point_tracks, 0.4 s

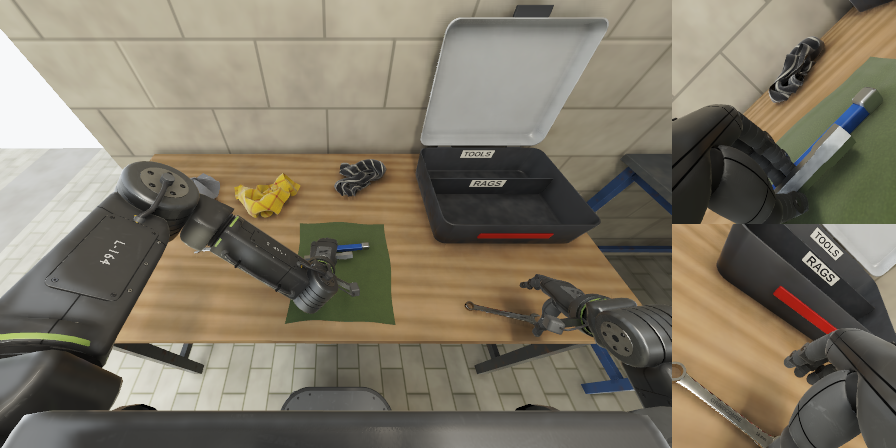R 404 171 510, 0 62 79, 24 -77 60, 81, tips 13 -10 103, 18 89 104, 3 90 105, -11 90 102, -24 88 86. L -12 87 667, 4 31 95, -8 95 -30, 13, tips 12 -26 104, 15 -52 106, 3 -50 105, -11 -48 102, -24 -46 92. Base. Head 0 52. Camera 611, 0 -61 -79
0: (574.9, 280.9, 0.416)
1: (536.7, 330.9, 0.480)
2: (525.4, 283.7, 0.540)
3: (0.013, -0.010, 0.103)
4: (0.018, 0.089, 0.104)
5: (0.003, 0.090, 0.105)
6: (-0.011, 0.090, 0.102)
7: (-0.024, 0.088, 0.086)
10: (327.2, 245.4, 0.553)
11: (330.0, 261.3, 0.662)
12: (331.1, 249.3, 0.672)
13: (0.012, -0.026, 0.104)
14: (0.015, -0.052, 0.106)
15: (0.003, -0.050, 0.105)
16: (-0.011, -0.048, 0.102)
17: (-0.024, -0.046, 0.092)
base: (0.000, 0.000, 0.000)
head: (0.000, 0.907)

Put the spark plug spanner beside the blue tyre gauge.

0: (574.9, 281.0, 0.415)
1: (536.7, 331.0, 0.480)
2: (525.4, 283.7, 0.540)
10: (329.7, 243.2, 0.568)
11: (331.6, 256.5, 0.679)
12: (332.1, 249.3, 0.685)
13: (0.015, -0.053, 0.092)
14: (0.017, -0.030, 0.097)
15: (0.003, -0.044, 0.102)
16: (-0.010, -0.043, 0.100)
